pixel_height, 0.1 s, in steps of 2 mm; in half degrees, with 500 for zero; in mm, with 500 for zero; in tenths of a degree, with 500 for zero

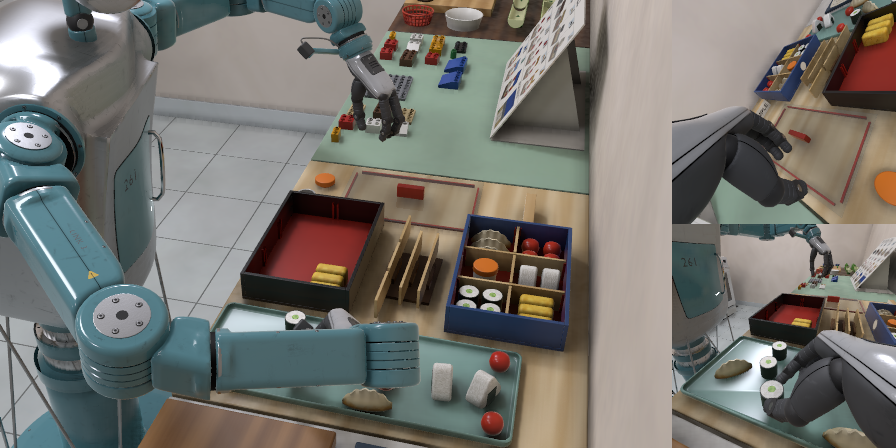R -52 738 778, -62 77 17, 26 0 97, 12, tips 15 27 124, 15 65 126, 7 43 69. L 65 679 1337, 0 100 0, -72 0 69, 40, tips 15 -20 124, 21 -74 125, 4 -74 125. Base. Camera 1590, 0 55 83, 100 1 0

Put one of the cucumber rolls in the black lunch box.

R297336443500495500488t501504499i501496499m500500500 L373127456500500500501t500501500i500500500m500501500 B500500500
